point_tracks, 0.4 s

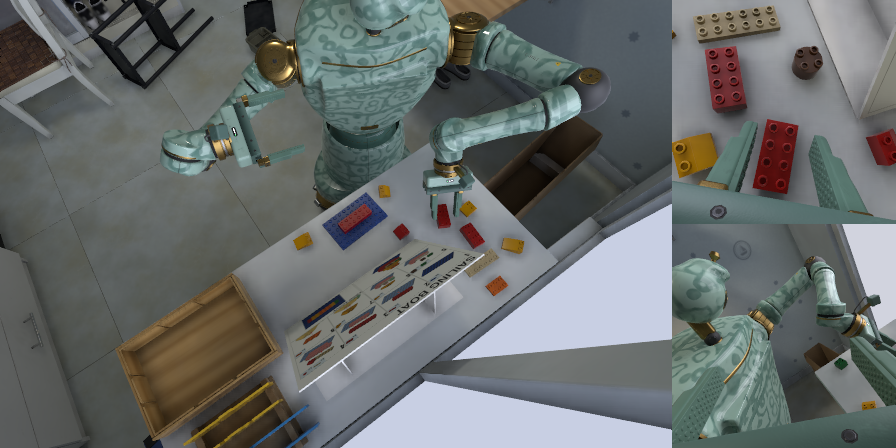R -95 -204 722, 93 -32 18, 34 93 -10, 110. L 288 -29 955, 11 83 55, -99 11 3, 46. Base. Camera 942, -7 -37 -93
0: (228.5, 137.8, 0.701)
1: (276.9, 91.7, 0.729)
2: (298.4, 150.6, 0.716)
10: (446.6, 170.6, 0.889)
11: (431.5, 213.4, 0.956)
12: (456.7, 210.4, 0.953)
base: (0.000, 0.000, 0.000)

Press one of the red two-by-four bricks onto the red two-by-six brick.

0: (228.4, 137.9, 0.701)
1: (276.8, 91.8, 0.729)
2: (298.3, 150.8, 0.716)
10: (445.1, 174.2, 0.908)
11: (430.4, 215.9, 0.975)
12: (455.2, 213.0, 0.972)
